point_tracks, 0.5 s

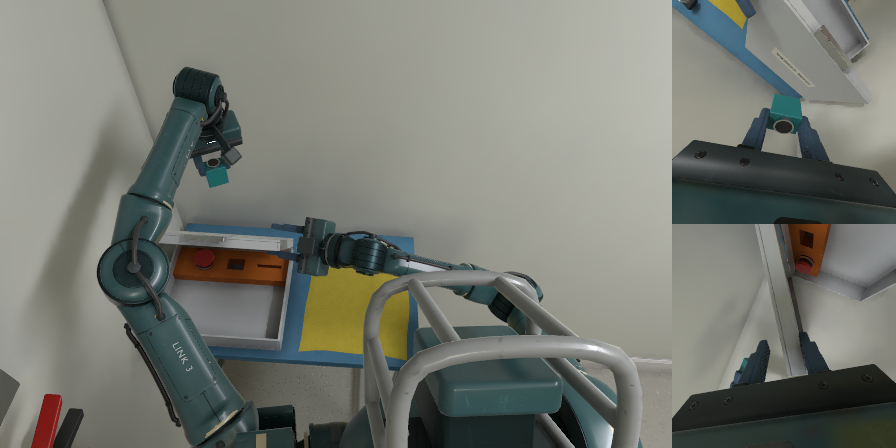R -124 33 985, -89 -14 43, -16 99 -2, 42. L -238 -114 922, -11 45 89, -91 32 -28, 39. Base. Camera 1034, 3 -63 -78
0: (326.3, 247.9, 0.933)
1: (277.9, 224.0, 0.986)
2: (273.0, 253.3, 0.984)
10: (205.0, 125.4, 0.816)
11: (197.9, 168.7, 0.914)
12: (227.6, 160.1, 0.930)
base: (0.000, 0.000, 0.000)

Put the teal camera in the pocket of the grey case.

0: (328.3, 209.3, 0.962)
1: (285.0, 186.8, 1.024)
2: (273.6, 211.5, 1.003)
10: (199.1, 120.1, 0.801)
11: (194.9, 164.1, 0.901)
12: (220.1, 156.9, 0.915)
